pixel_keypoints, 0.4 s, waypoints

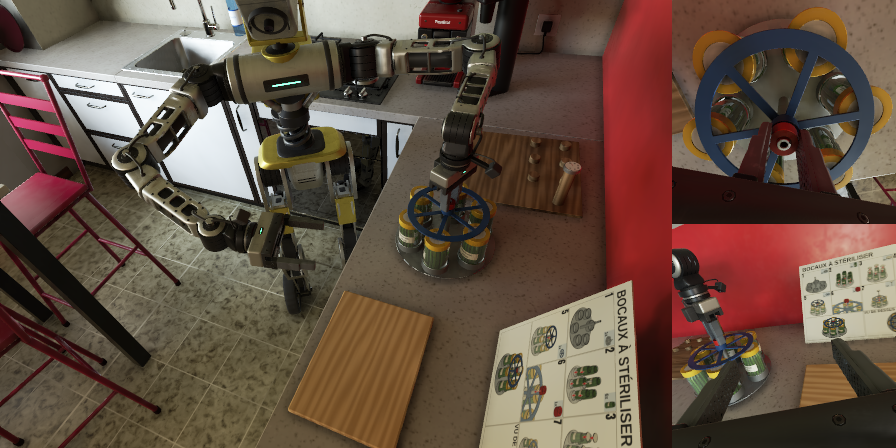R -45 41 816, 99 11 -9, -14 73 -67, 95. L 273 -52 965, 11 68 72, -75 53 -40, 26. Base. Camera 1725, -10 -68 -73

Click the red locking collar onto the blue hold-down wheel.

R420519500 L617407499604477497620457503 B500500500
